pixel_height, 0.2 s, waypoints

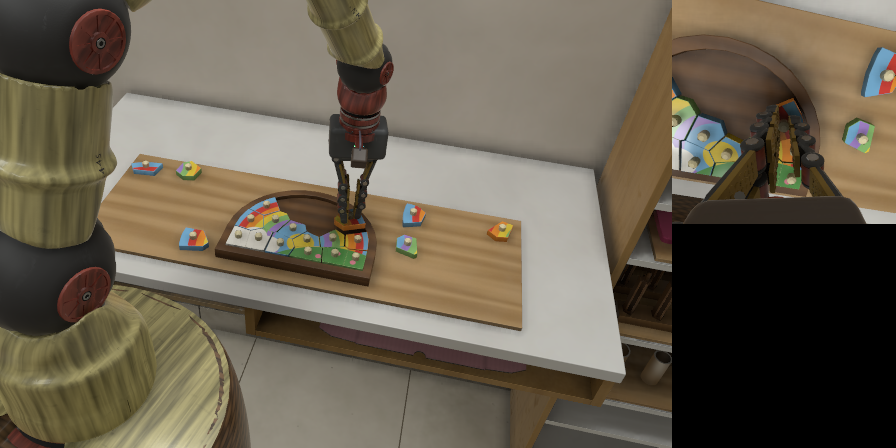R 66 723 853, 0 100 0, 100 0 3, 10. Base. Camera 792, 4 67 75, 100 -5 0

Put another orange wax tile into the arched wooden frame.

R350210063500500500490 B500500500
